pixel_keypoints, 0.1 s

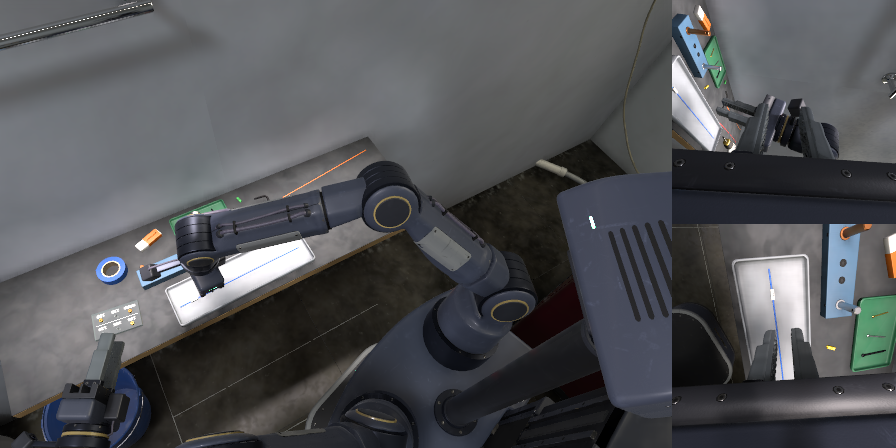R -279 111 919, -25 38 89, -50 -84 22, 14. L -361 195 715, 0 -83 55, 4 -55 -83, 30. Base. Camera 966, 7 -51 -86

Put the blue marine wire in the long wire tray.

R375547474372583475365561473 L254799500 B500500500
